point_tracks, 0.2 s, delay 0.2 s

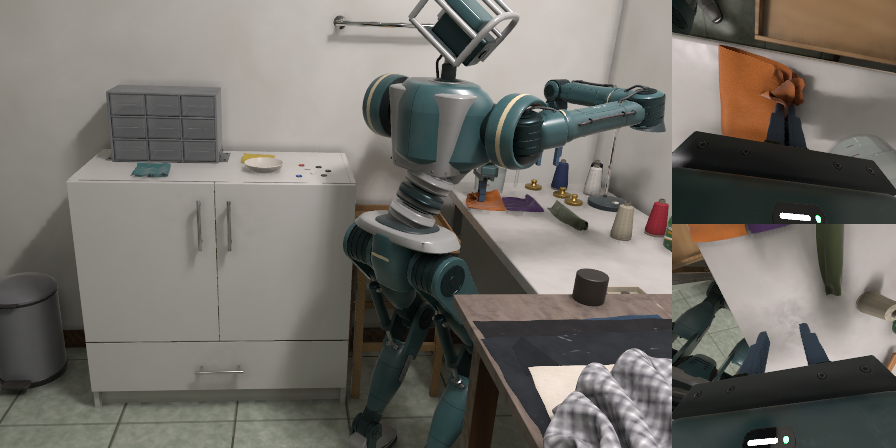R 628 -186 1828, -3 94 34, 100 1 6, 43. L 501 -90 2123, -4 95 31, -1 -31 95, 3. Base. Camera 1416, 4 -94 -35
0: (552.3, 120.1, 1.787)
1: (535.9, 160.1, 1.826)
2: (556.5, 160.5, 1.830)
10: (483.9, 162.9, 2.086)
11: (479.3, 196.0, 2.134)
12: (480.9, 197.8, 2.113)
base: (0.000, 0.000, 0.000)

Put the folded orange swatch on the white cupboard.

0: (552.3, 120.0, 1.787)
1: (535.8, 160.1, 1.826)
2: (556.5, 160.4, 1.830)
10: (485.2, 156.6, 2.072)
11: (480.6, 190.1, 2.121)
12: (482.1, 191.8, 2.100)
